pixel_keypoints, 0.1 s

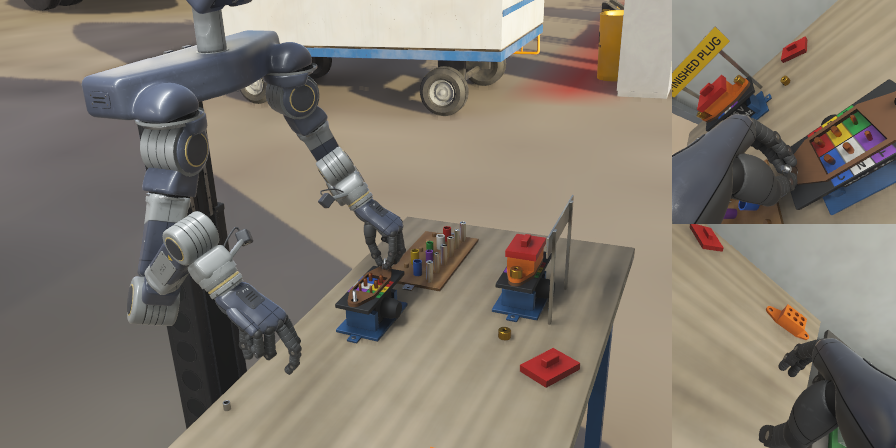R -110 221 1166, 7 91 40, 88 13 -45, 69, tips 15 5 125, 24 88 126, 6 89 126, -10 40 66, -21 39 60. L 107 83 1572, 7 91 40, -88 -13 46, 5, tips 15 -37 124, 24 -57 125, 6 -57 125, -10 -42 56, -22 -41 51. Base. Camera 1668, -7 -91 -40

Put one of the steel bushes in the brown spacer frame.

R425603500410689501457707499t500500500i500500500m500500500r500500500l500500500 L544482500543555499551556501t500491497i499505498m500505498r500500500l500500500 B500500500
